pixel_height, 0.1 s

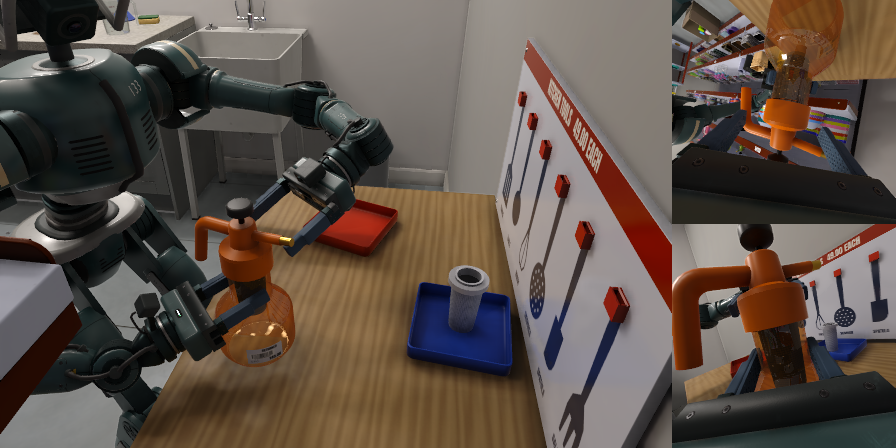R -134 478 563, 82 -23 53, 54 0 -84, 62. L -99 403 599, -71 41 -57, 62 -1 -78, 100. Base. Camera 604, -1 55 84, 100 1 0

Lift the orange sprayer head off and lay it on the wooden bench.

R249284125501500500474 L264240188489493513500 B500500500
